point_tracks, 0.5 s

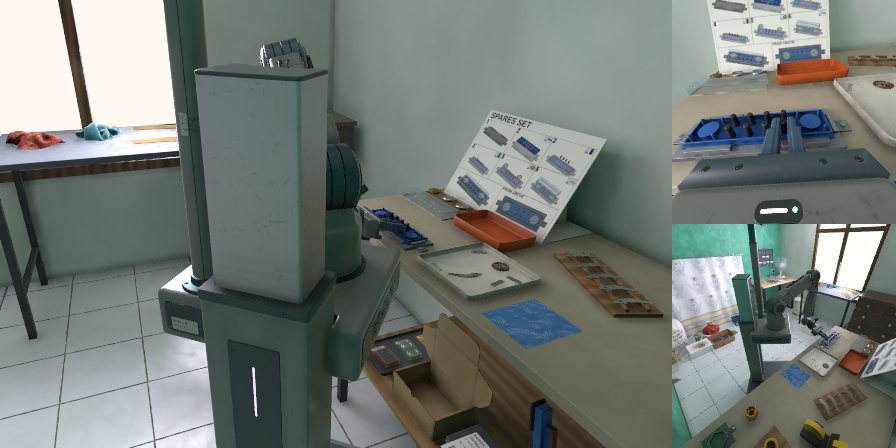R 159 6 1247, 87 12 48, 40 38 -83, 9. Base. Camera 533, 2 -92 -40
0: (356.9, 219.4, 1.190)
1: (393.0, 223.1, 1.259)
2: (398.7, 227.3, 1.235)
base: (0.000, 0.000, 0.000)

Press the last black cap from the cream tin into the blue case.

0: (357.1, 223.1, 1.194)
1: (393.2, 226.8, 1.263)
2: (398.6, 230.9, 1.240)
